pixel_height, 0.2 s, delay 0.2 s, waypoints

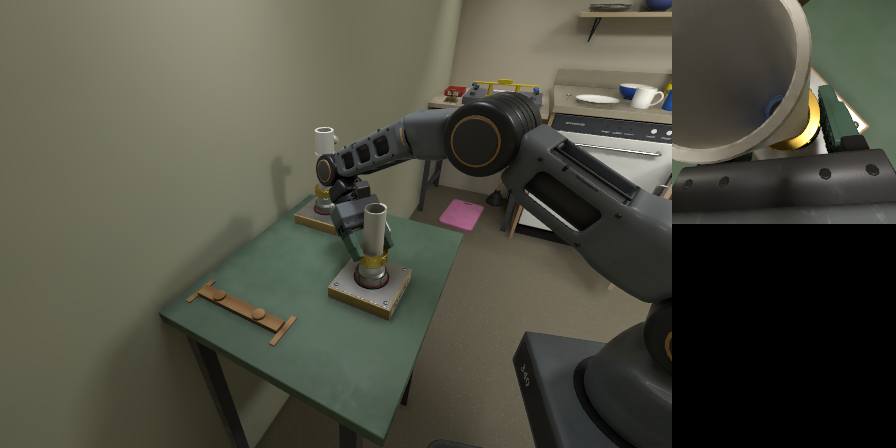R 67 407 524, 37 62 -69, -89 1 -46, 60. Camera 513, -1 55 84, 100 1 0

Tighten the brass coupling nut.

R372248105500579500494
